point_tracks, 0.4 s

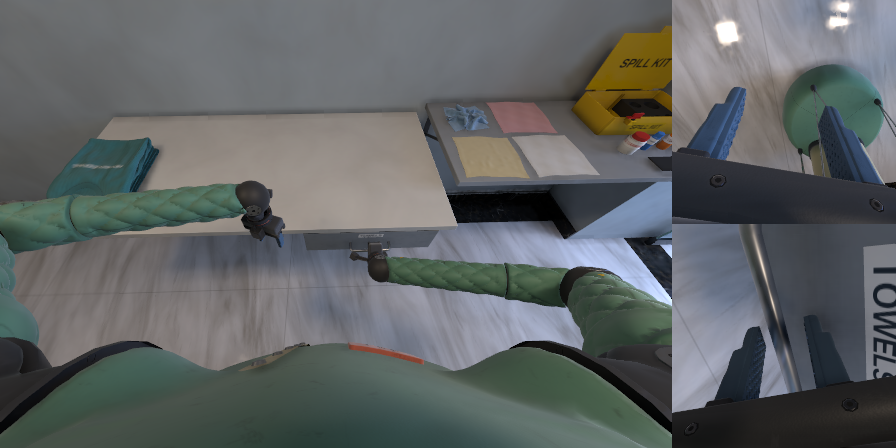R 143 106 1002, -2 -20 98, -2 -98 -20, 33. L -209 52 781, 1 56 83, 94 28 -19, 60. Base. Head 0 56. Camera 1580, 0 -55 -83
0: (375.0, 258.5, 0.885)
1: (369.6, 254.6, 1.007)
2: (369.7, 242.4, 0.997)
10: (260.3, 217.6, 0.681)
11: (281.3, 242.6, 0.773)
12: (259.2, 235.5, 0.788)
base: (0.000, 0.000, 0.000)
head: (-0.001, 0.979)

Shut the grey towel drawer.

0: (376.0, 260.5, 0.865)
1: (370.4, 256.7, 0.988)
2: (370.5, 243.5, 0.977)
10: (260.3, 217.6, 0.681)
11: (281.3, 242.7, 0.773)
12: (259.2, 235.5, 0.788)
head: (0.000, 0.978)
